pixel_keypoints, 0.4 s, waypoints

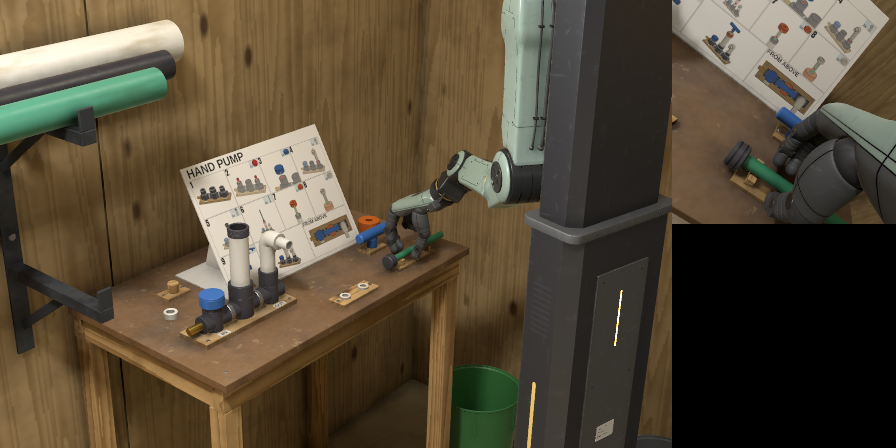R 162 55 2353, -6 89 45, -76 -33 56, 33, tips 19 30 149, 30 82 150, 8 82 150, -13 49 80. Base. Camera 1801, 0 -92 -40

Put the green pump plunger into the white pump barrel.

R574466501577541502561532500t500502500i500498500m500499500r500500500 B500500500
